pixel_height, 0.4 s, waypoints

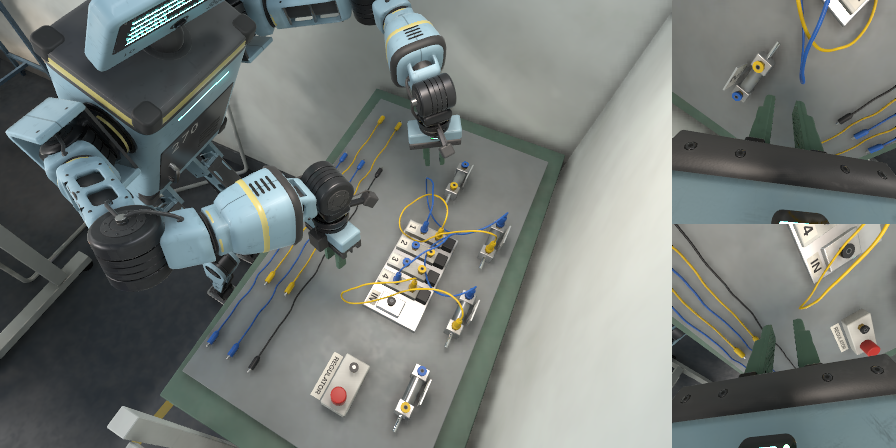R -13 785 394, 5 99 -13, 67 -13 -73, 23. L 224 791 657, 19 98 3, -98 19 4, 23. Base. Camera 939, -1 86 52, 100 1 0

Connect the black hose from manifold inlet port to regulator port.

R295293153469487534500 L408151148548522497500 B500500500
